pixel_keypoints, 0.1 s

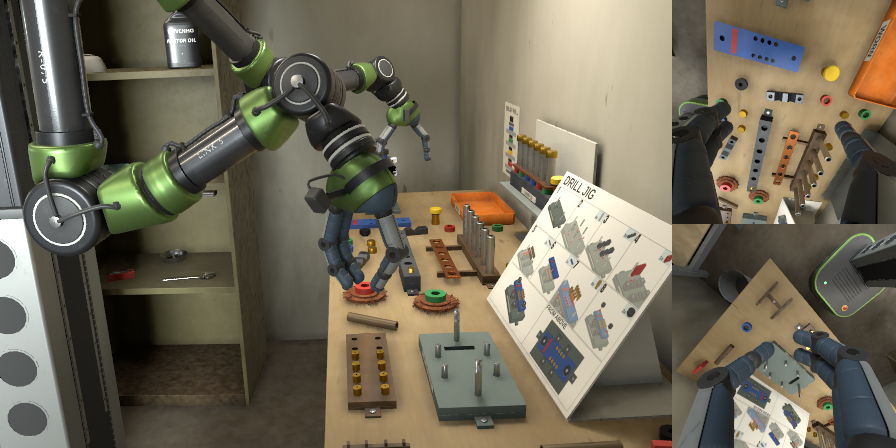R 35 65 760, 4 96 29, -79 -15 60, 20, tips 0 -19 145, 12 18 147, -12 18 147. L 184 -182 1683, 4 95 30, 99 -8 13, 115, tips 0 67 146, 12 -65 147, -12 -65 147. Base. Camera 531, -4 -96 -29

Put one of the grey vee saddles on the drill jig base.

R522431506540578503510568507t500500500i500500500m500500500 L565334503590396503539403502t500500500i500499500m500499500 B509473500
